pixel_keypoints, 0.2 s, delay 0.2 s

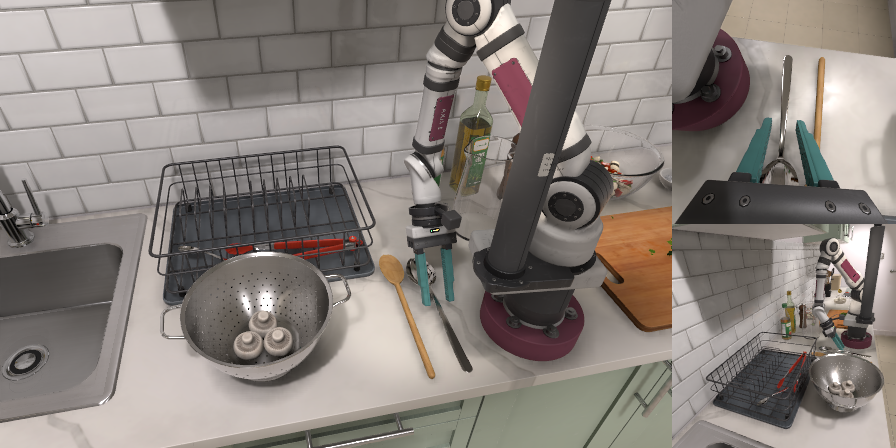R 189 135 874, 13 98 13, -97 15 -17, 35. Camera 1600, -1 -78 -63

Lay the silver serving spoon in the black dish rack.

R594526509614616509586623509
